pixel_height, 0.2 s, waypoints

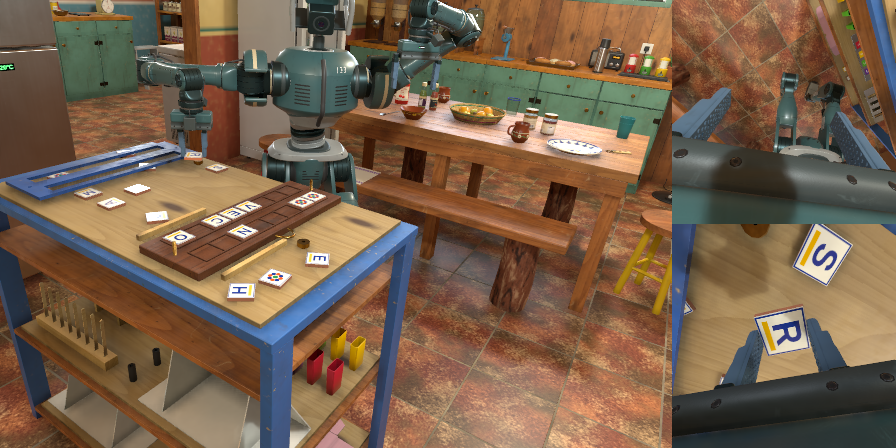R -387 471 1401, 0 100 -1, 99 0 11, 49. L 243 247 1475, 0 100 0, -98 0 -20, 110. Base. Camera 557, 3 43 90, 100 -7 0

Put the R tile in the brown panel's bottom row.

R208153096500515501491 L413084310 B500500500
